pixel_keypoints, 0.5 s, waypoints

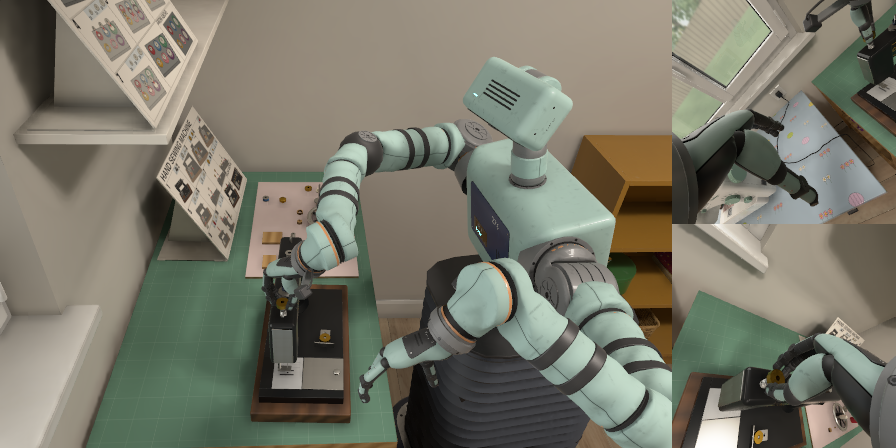R -99 141 992, -3 81 59, -83 -35 44, 17, tips 14 22 104, 20 52 105, 5 52 105. L 89 225 752, -3 80 59, 98 -9 16, 81, tips 13 10 103, 18 -89 104, 3 -90 105. Base. Camera 966, 3 -81 -59

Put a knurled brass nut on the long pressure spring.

R443533497455617495435602499t500495500i500506500m500508500 L571650500596732500527746500 B500500500
